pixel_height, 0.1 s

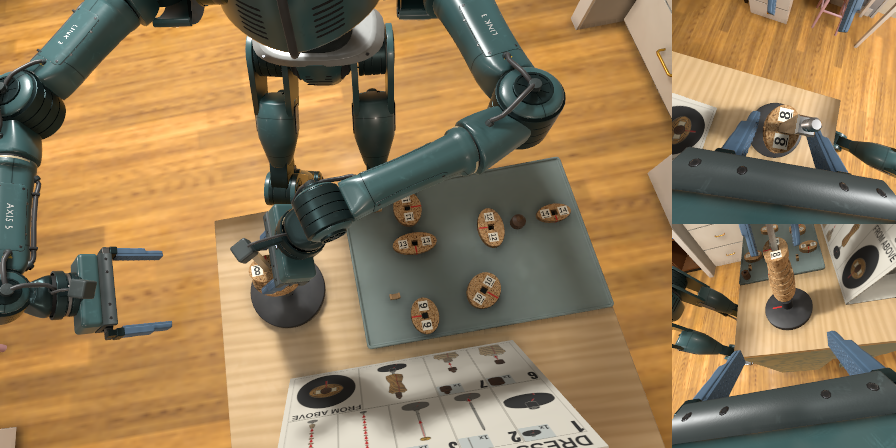R -355 715 147, 68 71 18, 25 0 -97, 110. L -173 703 179, -53 84 -11, -21 0 98, 63. Base. Camera 900, -8 94 33, 100 9 0

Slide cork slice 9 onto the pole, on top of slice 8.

R157289185 L277263213500496500500 B500500500
